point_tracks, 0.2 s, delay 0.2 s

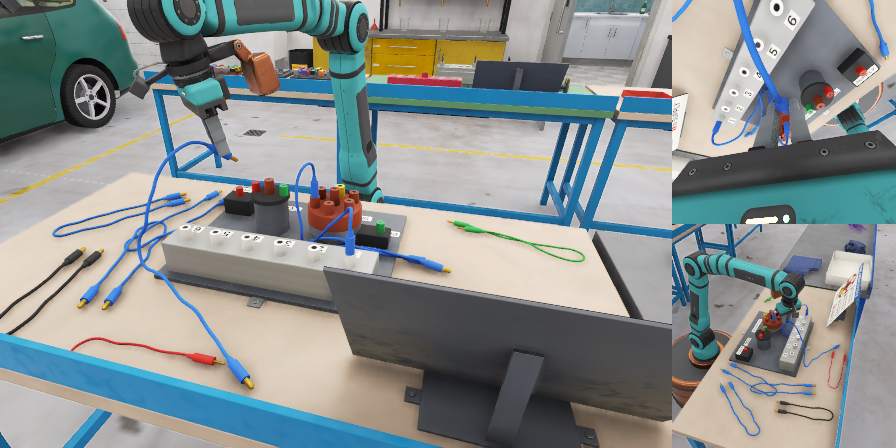R -208 -140 723, 19 79 58, -53 -41 74, 14. Base. Camera 485, 0 -87 -50
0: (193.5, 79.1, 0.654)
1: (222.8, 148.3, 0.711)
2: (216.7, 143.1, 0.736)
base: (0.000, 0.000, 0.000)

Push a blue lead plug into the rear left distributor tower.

0: (268.7, 44.4, 0.706)
1: (268.2, 115.1, 0.741)
2: (260.6, 113.4, 0.752)
